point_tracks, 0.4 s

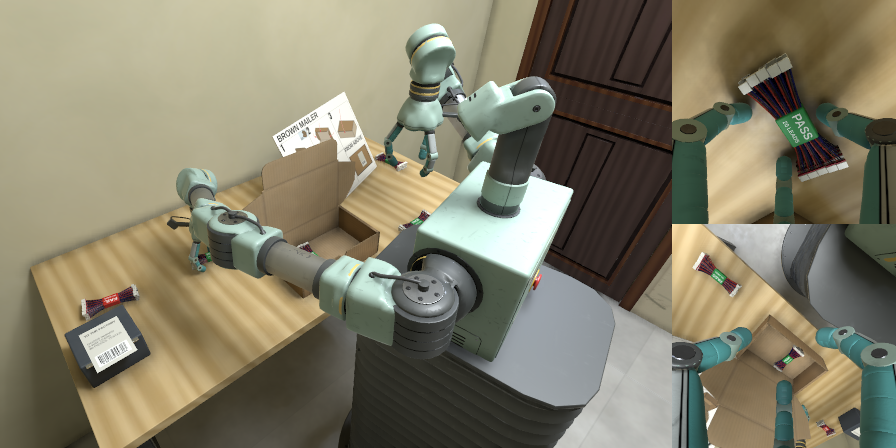R 176 -141 904, -1 79 62, -60 49 -63, 69, tips 0 -43 146, 37 21 147, -37 21 147. L -335 94 1100, -1 79 62, -45 -55 70, 70, tips 0 43 146, 37 -21 147, -37 -21 147. Base. Camera 773, 1 -79 -62
0: (420.3, 109.5, 0.830)
1: (421.8, 153.2, 0.932)
2: (402.9, 168.5, 0.875)
3: (0.000, -0.043, 0.146)
4: (0.037, 0.021, 0.147)
5: (-0.037, 0.021, 0.147)
10: (205.1, 222.7, 1.026)
11: (209.7, 247.4, 1.131)
12: (217.5, 267.3, 1.069)
13: (0.000, 0.043, 0.146)
14: (0.037, -0.021, 0.147)
15: (-0.037, -0.021, 0.147)
base: (0.000, 0.000, 0.000)

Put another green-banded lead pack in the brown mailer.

0: (420.3, 109.6, 0.829)
1: (421.9, 153.1, 0.932)
2: (402.7, 168.6, 0.875)
4: (0.038, 0.022, 0.147)
5: (-0.038, 0.022, 0.147)
10: (205.1, 223.0, 1.026)
11: (210.7, 250.3, 1.122)
12: (216.3, 264.6, 1.077)
13: (0.000, 0.030, 0.146)
14: (0.026, -0.015, 0.147)
15: (-0.025, -0.015, 0.147)
